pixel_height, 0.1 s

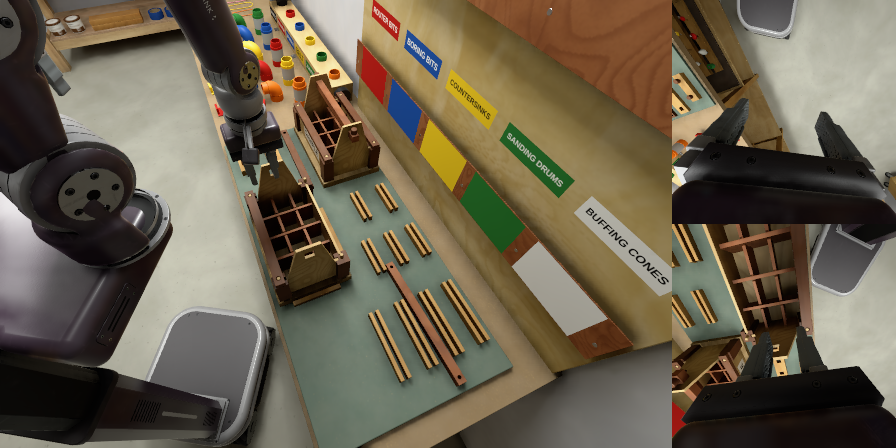R -148 477 441, 2 100 1, -92 2 -39, 35. L -614 379 595, 0 100 0, -99 0 13, 94. Base. Camera 679, 0 83 55, 100 0 0

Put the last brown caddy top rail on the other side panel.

R266155213501500501500 L037084300500500500500 B500500500
